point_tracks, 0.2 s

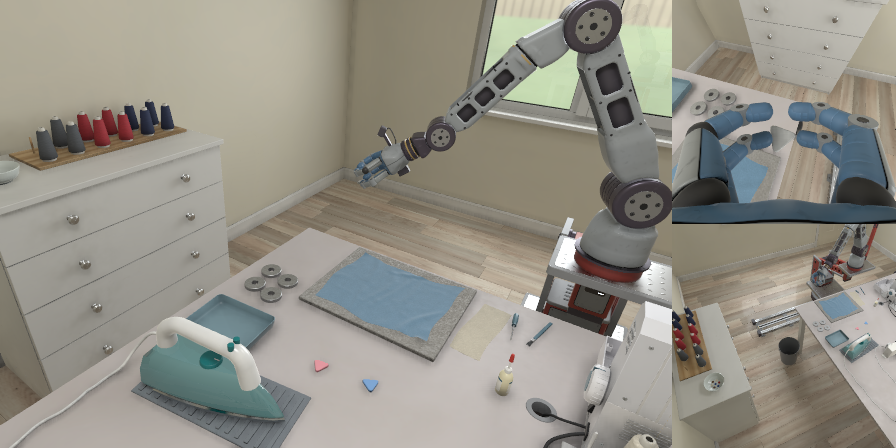R 63 -134 1221, -81 38 43, 24 -46 86, 14, tips 18 -18 129, 18 12 127, -18 22 131, -18 -21 131. Base. Camera 1437, 5 -88 -47
0: (395.1, 155.9, 1.169)
1: (356.3, 177.5, 1.206)
2: (358.8, 173.1, 1.236)
3: (0.018, -0.018, 0.129)
4: (0.018, 0.012, 0.127)
5: (-0.018, 0.022, 0.131)
6: (-0.018, -0.021, 0.131)
base: (0.000, 0.000, 0.000)

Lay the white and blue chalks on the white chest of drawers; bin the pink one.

0: (395.0, 155.9, 1.169)
1: (356.3, 177.5, 1.207)
2: (358.7, 173.1, 1.236)
3: (0.018, -0.018, 0.128)
4: (0.018, 0.013, 0.127)
5: (-0.018, 0.013, 0.127)
6: (-0.018, -0.013, 0.128)
base: (0.000, -0.034, 0.000)
